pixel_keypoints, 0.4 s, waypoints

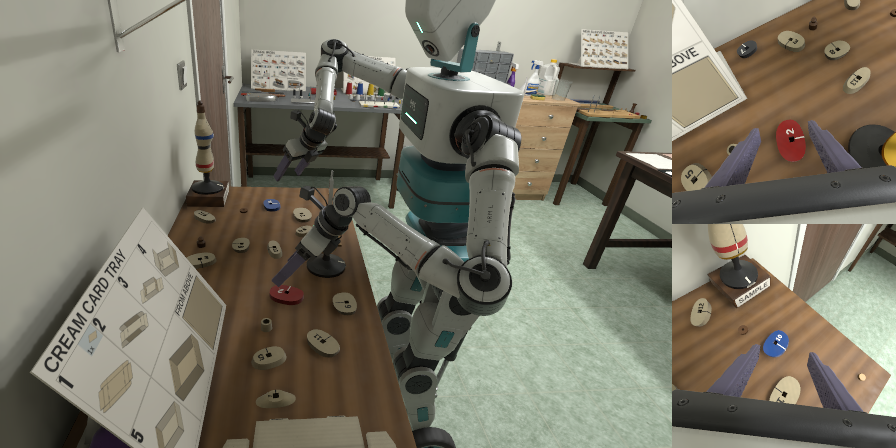R -157 -167 1359, -46 48 75, 71 -30 63, 77. L -118 110 985, -59 60 54, 32 -44 84, 77. Base. Camera 667, 7 -87 -48

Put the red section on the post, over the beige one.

R472431506451462526479458505 L478535527457562521443597522 B500500500
